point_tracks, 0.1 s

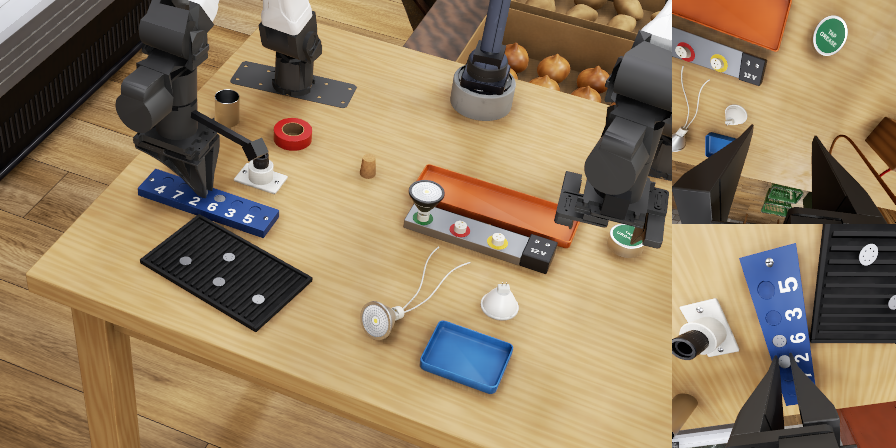R -185 -52 1584, -8 74 67, -41 59 -69, 15. L 338 5 1416, -9 78 62, 95 25 -17, 75. Camera 1054, 6 -74 -67
0: (204.0, 118.2, 1.503)
1: (210.3, 178.9, 1.596)
2: (198.2, 193.2, 1.571)
10: (626.0, 148.6, 1.341)
11: (639.7, 236.0, 1.407)
12: (565.0, 217.4, 1.424)

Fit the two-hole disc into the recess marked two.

0: (204.0, 118.1, 1.503)
1: (210.2, 179.1, 1.595)
2: (198.4, 192.9, 1.572)
